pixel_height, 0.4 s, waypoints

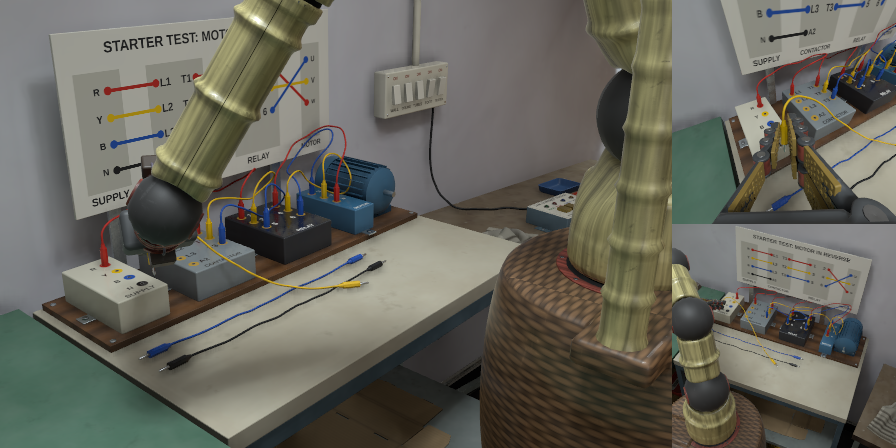R -278 413 998, -30 50 81, 93 -2 36, 11. Base. Camera 561, 0 35 93, 100 1 0

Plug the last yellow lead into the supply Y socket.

R123231146540463526489 B500500500
